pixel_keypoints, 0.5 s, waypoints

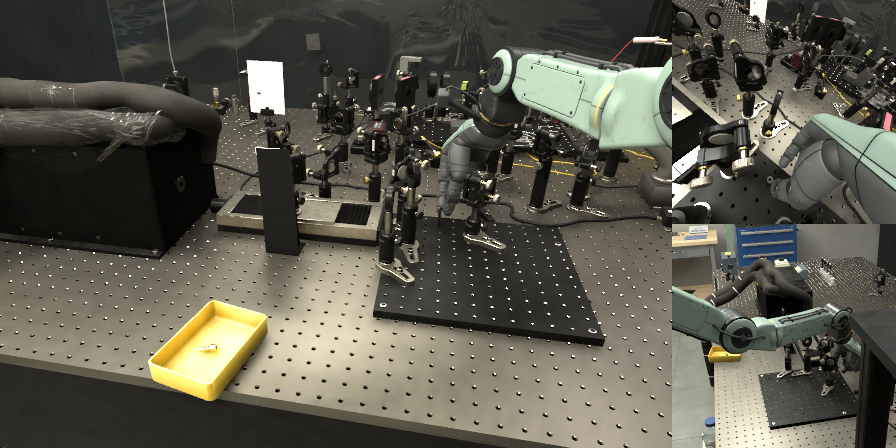R 201 -38 877, -21 95 24, 1 -24 97, 9, tips 19 36 148, 21 77 150, 8 53 90, -13 49 80. Camera 438, 0 -88 -48

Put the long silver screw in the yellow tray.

R623372479607474476602468483t501499501i500500500m500500500r500500500
